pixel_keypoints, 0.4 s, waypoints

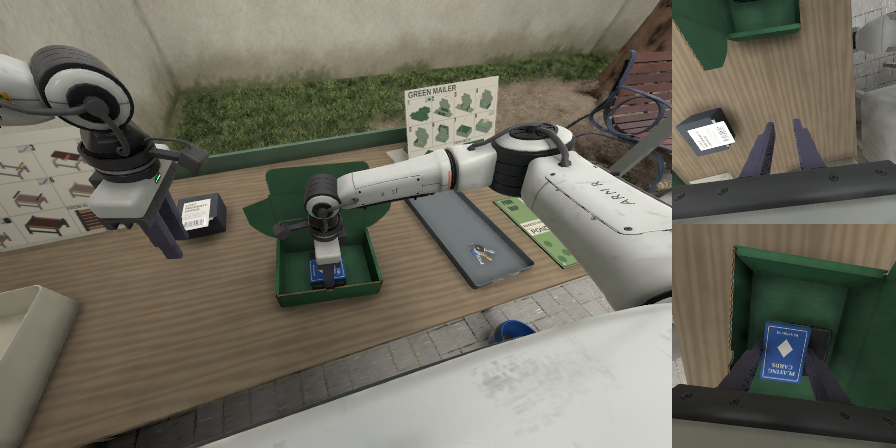R -24 119 588, 0 64 77, -14 -76 64, 66. L -293 36 415, -17 65 74, 16 76 -63, 30. Base. Camera 566, 0 -64 -77

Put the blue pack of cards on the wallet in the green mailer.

R489527498492592491488543505 L312455500 B500500500
